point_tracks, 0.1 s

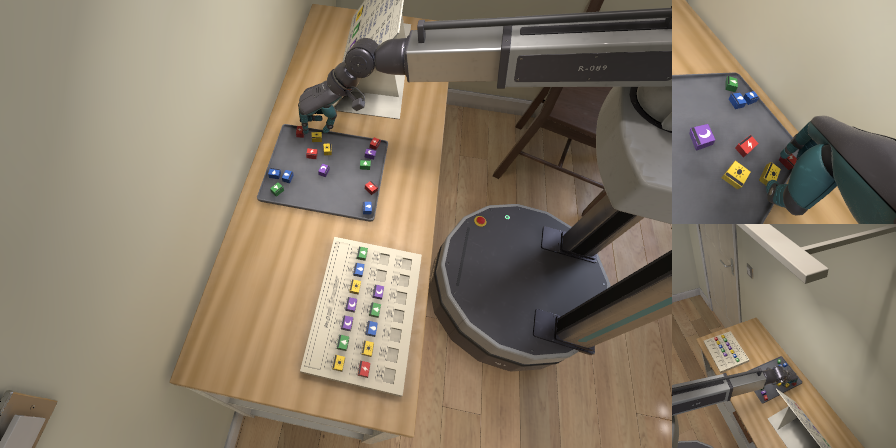R -52 -245 1065, -1 49 87, -100 5 -4, 17, tips 15 22 122, 15 73 123, 6 36 87, -9 31 79, -18 32 70. Base. Camera 855, 1 -49 -87
0: (313.0, 92.2, 0.961)
1: (321.9, 127.6, 1.066)
2: (307.5, 128.2, 1.065)
3: (0.015, 0.022, 0.122)
4: (0.015, 0.073, 0.123)
5: (0.006, 0.036, 0.087)
6: (-0.009, 0.031, 0.079)
7: (-0.018, 0.032, 0.070)
base: (0.000, 0.000, 0.000)

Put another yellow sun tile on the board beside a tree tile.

0: (312.9, 92.7, 0.963)
1: (321.8, 127.9, 1.069)
2: (307.3, 128.5, 1.067)
3: (0.016, 0.022, 0.122)
4: (0.016, 0.073, 0.123)
6: (-0.009, 0.032, 0.077)
7: (-0.018, 0.032, 0.071)
